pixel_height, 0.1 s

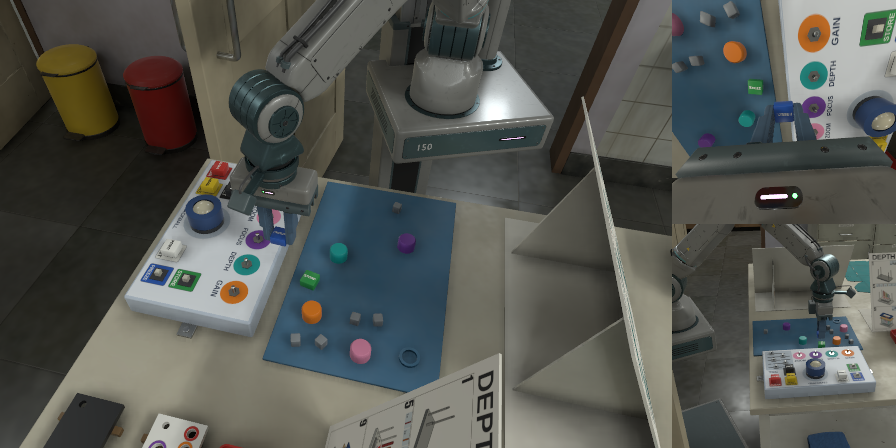R -78 555 499, 0 100 0, -97 0 25, 24. Camera 645, 1 73 68, 100 -1 0

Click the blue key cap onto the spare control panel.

R245235094500544500476
